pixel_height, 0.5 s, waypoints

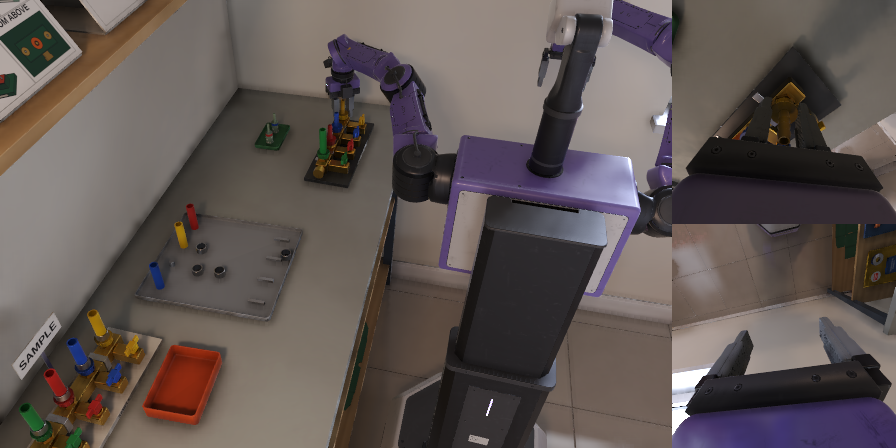R 582 755 1350, 0 100 0, -97 0 26, 94. L 15 973 1557, 0 100 0, 95 0 32, 34. Base. Camera 1046, 0 68 73, 100 1 0

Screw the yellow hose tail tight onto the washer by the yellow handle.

R560082291 L342112075500495500512 B501500499
